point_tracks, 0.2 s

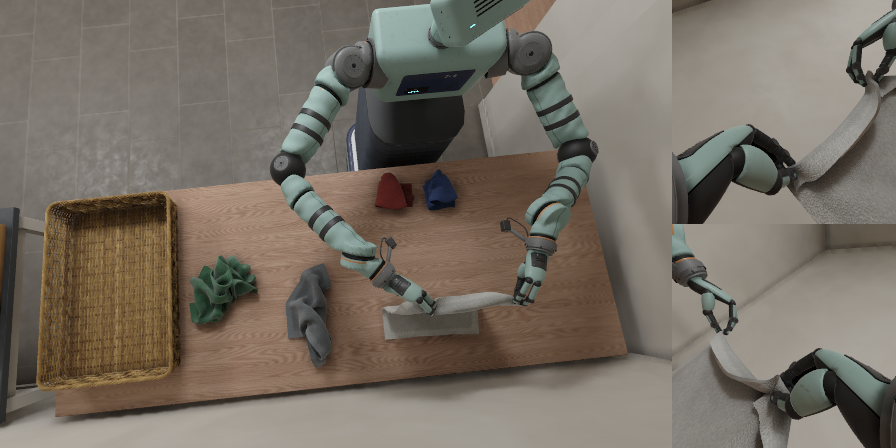R 211 191 843, 60 61 52, 48 24 -84, 1, tips 15 37 102, 18 50 105, 3 50 104. L 420 170 845, -22 85 48, 20 -44 88, 0, tips 13 -36 103, 18 -49 105, 3 -47 104. Base. Camera 1186, -1 -20 -98
0: (399.9, 278.1, 0.781)
1: (423.3, 303.8, 0.852)
2: (429.5, 307.7, 0.834)
3: (0.015, 0.037, 0.102)
4: (0.018, 0.050, 0.105)
5: (0.003, 0.050, 0.104)
10: (541.5, 254.5, 0.788)
11: (515.1, 293.8, 0.854)
12: (517.1, 299.1, 0.836)
13: (0.013, -0.036, 0.103)
14: (0.018, -0.049, 0.105)
15: (0.003, -0.047, 0.104)
base: (0.000, 0.000, 0.000)

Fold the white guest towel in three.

0: (399.0, 272.0, 0.795)
1: (420.8, 296.6, 0.870)
2: (426.8, 300.3, 0.853)
3: (0.015, 0.049, 0.096)
4: (0.017, 0.038, 0.101)
5: (0.004, 0.046, 0.102)
10: (536.7, 248.9, 0.802)
11: (510.5, 286.4, 0.873)
12: (512.2, 291.7, 0.856)
13: (0.015, -0.051, 0.096)
14: (0.016, -0.036, 0.100)
15: (0.004, -0.041, 0.102)
